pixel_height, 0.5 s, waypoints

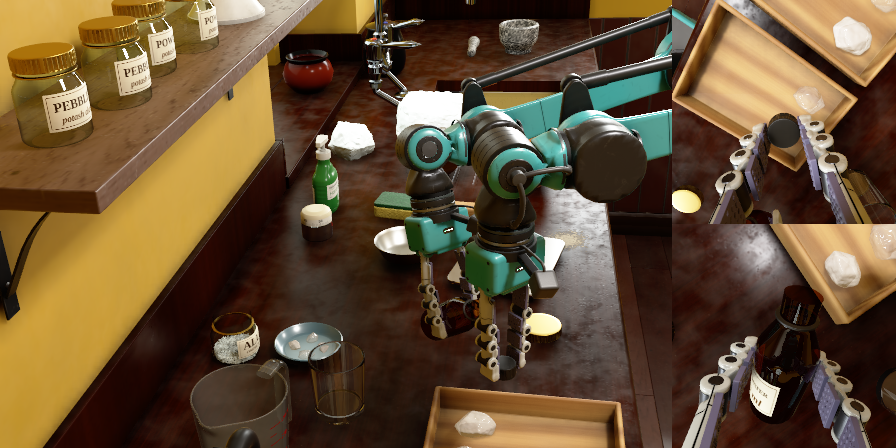R 135 693 1087, 15 95 -27, -86 -1 -51, 49. L 169 621 882, 1 100 1, -83 1 -56, 29. Camera 789, -3 44 90, 100 6 0

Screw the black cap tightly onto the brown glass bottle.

R468317107448539480491 L499344172500500500490
